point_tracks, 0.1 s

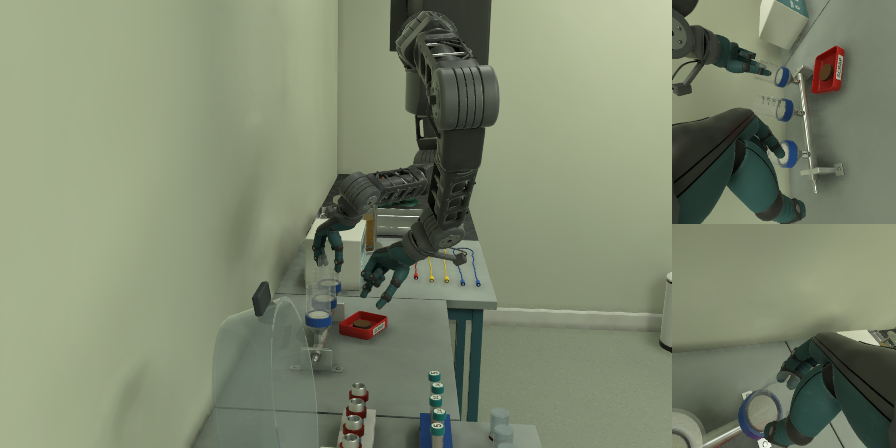R -17 97 1903, 0 97 24, -56 -20 80, 48, tips 14 13 124, 24 76 125, 6 76 125, -10 43 56. L 78 154 1624, -52 85 -3, 41 22 -88, 37, tips 15 -11 125, 15 -82 126, 6 -44 74, -10 -40 66. Base. Camera 718, 1 -97 -24
0: (328.2, 215.1, 1.875)
1: (336.0, 266.0, 1.876)
2: (320.7, 259.4, 1.931)
3: (0.014, 0.013, 0.124)
4: (0.024, 0.076, 0.125)
5: (0.006, 0.076, 0.125)
6: (-0.010, 0.043, 0.056)
10: (401.6, 247.4, 1.628)
11: (378.4, 300.6, 1.599)
12: (366.0, 292.3, 1.650)
13: (0.015, -0.011, 0.125)
14: (0.015, -0.082, 0.126)
15: (0.006, -0.044, 0.074)
16: (-0.010, -0.040, 0.066)
base: (0.000, 0.000, 0.000)

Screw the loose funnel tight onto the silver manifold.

0: (328.0, 215.1, 1.874)
1: (337.9, 266.0, 1.876)
2: (318.5, 259.4, 1.930)
3: (0.014, 0.010, 0.124)
4: (0.024, 0.080, 0.125)
5: (0.006, 0.080, 0.125)
10: (401.5, 247.4, 1.628)
11: (378.3, 300.5, 1.599)
12: (365.9, 292.3, 1.650)
14: (0.015, -0.083, 0.126)
16: (-0.010, -0.040, 0.065)
